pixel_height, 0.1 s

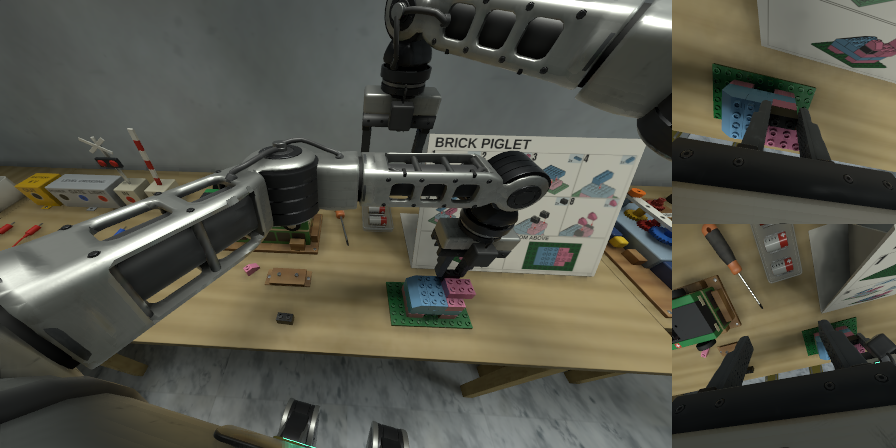R 100 226 380, 0 100 0, 99 0 -10, 78. L 225 380 238, 0 100 -1, 100 0 -3, 31. Base. Head 12 46. Camera 467, 0 72 69, 100 0 0

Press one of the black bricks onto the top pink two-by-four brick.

R388160241 L450270085500500500469 B500500500
